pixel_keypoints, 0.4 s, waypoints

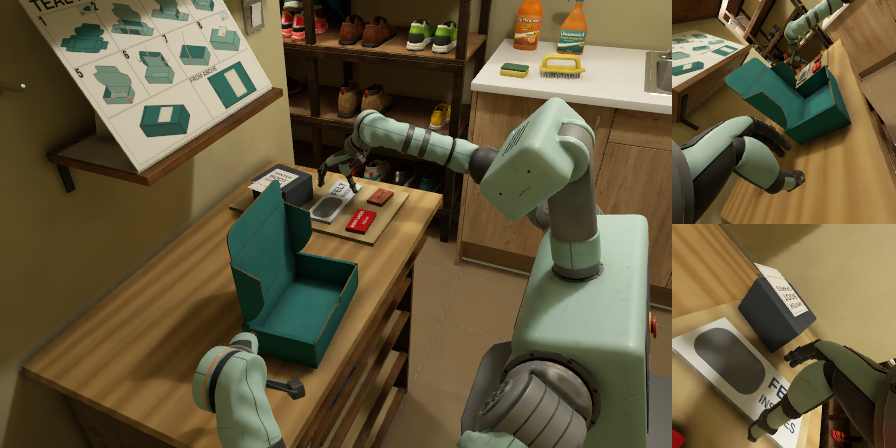R 4 -100 1415, 5 83 56, -89 -21 39, 81, tips 13 -11 103, 18 89 104, 3 90 105. L -131 230 836, 0 65 76, 18 74 -64, 30, tips 13 -18 104, 17 -61 105, 4 -61 105. Base. Camera 767, -4 -83 -56

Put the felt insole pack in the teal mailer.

R498397513t500500500i500500501m500499500 L406661500417738502415698498t500500500i500500500m500501500
